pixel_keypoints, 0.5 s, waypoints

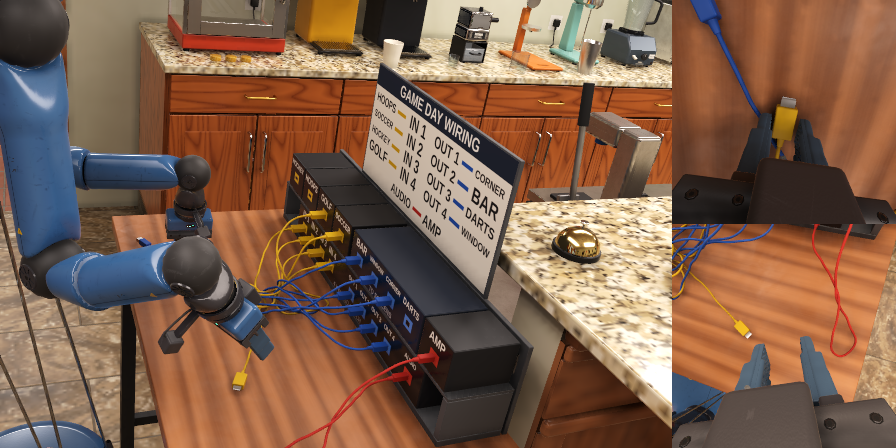R -124 178 1112, 27 56 78, 73 41 -54, 34. L -334 78 1639, -17 82 55, 95 -2 32, 27. Base. Camera 1662, 14 -89 -44

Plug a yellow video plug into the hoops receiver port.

R388618500 L355472495356539493347539498 B500500500
